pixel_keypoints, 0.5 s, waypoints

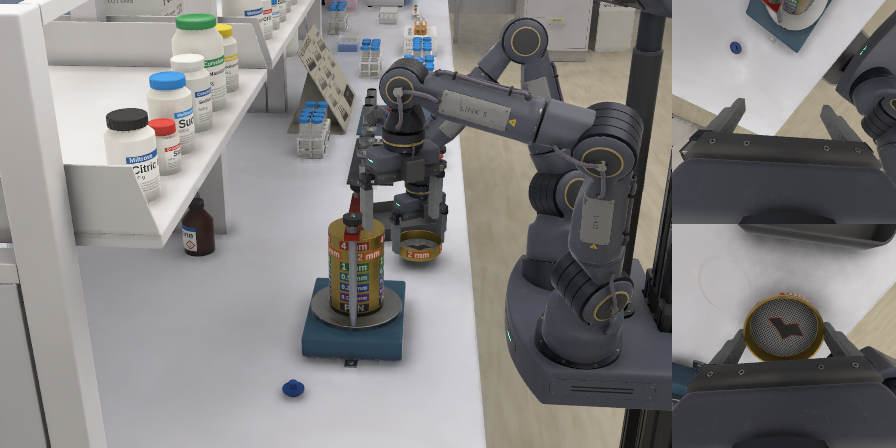R 188 42 1996, 1 91 42, 90 -20 39, 106. L 107 -13 1432, 1 90 43, 92 -17 35, 110. Base. Camera 937, -1 -90 -43

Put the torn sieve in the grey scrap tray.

R577394512558475508592456515 L566384500 B500500500
